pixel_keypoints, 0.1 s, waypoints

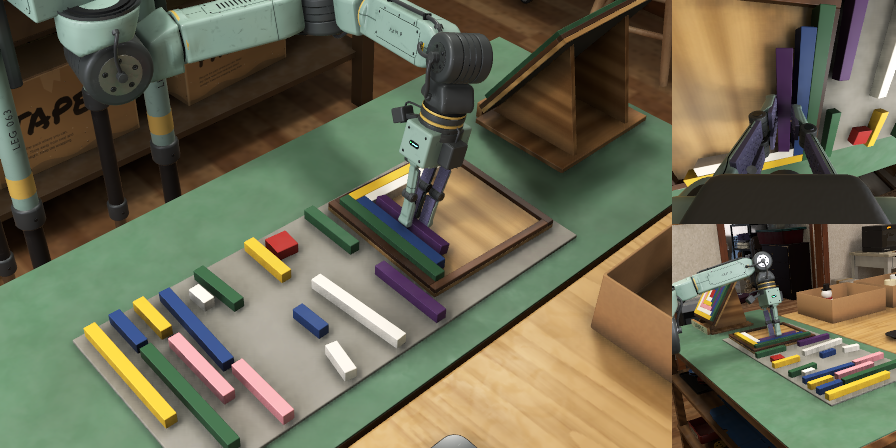R 116 -18 1425, -20 83 51, -76 20 -62, 17. Base. Camera 1769, 0 -75 -66

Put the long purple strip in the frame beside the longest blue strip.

R598374500588476502566485498 B500500500
